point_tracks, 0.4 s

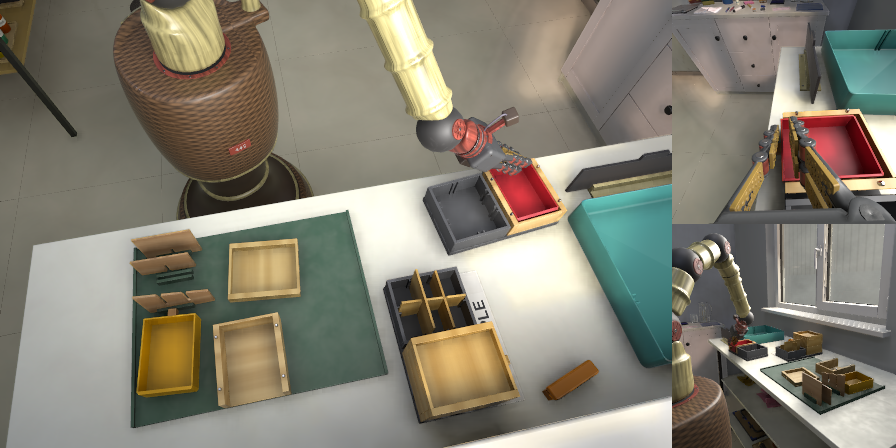R 387 -137 955, 74 10 66, 28 85 -45, 16. Camera 853, -1 -47 -88
0: (485.9, 147.2, 0.876)
1: (510.8, 152.8, 0.963)
2: (518.6, 165.8, 0.947)

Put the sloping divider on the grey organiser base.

0: (469.1, 129.5, 0.823)
1: (499.8, 144.4, 0.906)
2: (505.0, 159.9, 0.888)
